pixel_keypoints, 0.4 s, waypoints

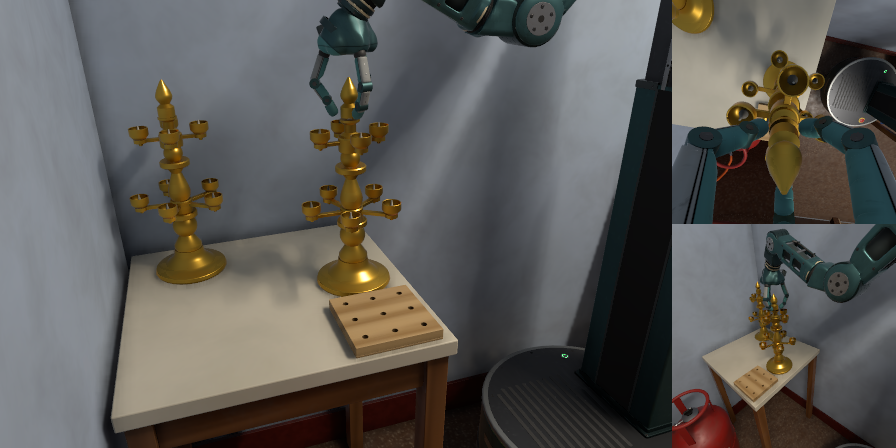R 23 -204 918, 3 91 41, 100 -2 -4, 37, tips 0 -27 152, 23 13 152, -23 13 152. Base. Camera 1252, -3 -91 -41

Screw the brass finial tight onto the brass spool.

R510218500501327500524326500t500510500i491494500m509495500
